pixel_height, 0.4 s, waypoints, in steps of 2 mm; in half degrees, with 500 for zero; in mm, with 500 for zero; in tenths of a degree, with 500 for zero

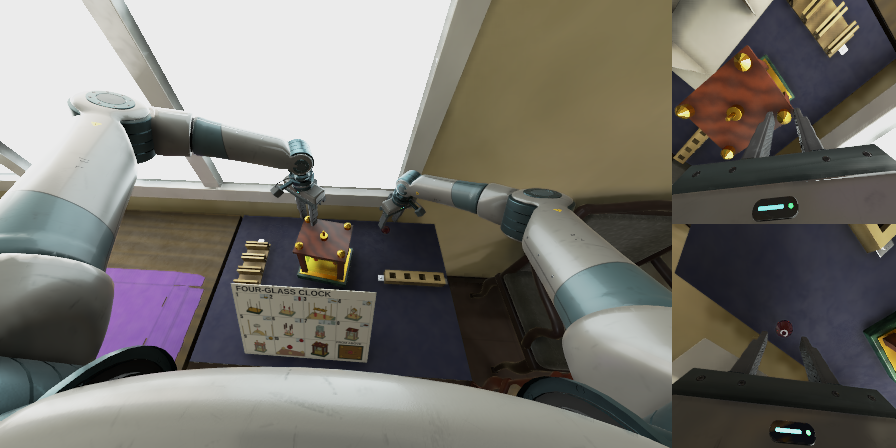R 222 777 566, -7 99 12, -87 0 -49, 60. L -95 626 473, 0 100 0, -78 0 63, 37. Base. Camera 1633, 0 81 58, 100 0 0

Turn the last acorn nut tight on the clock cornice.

R387221427 L308218503500386500500 B500500500
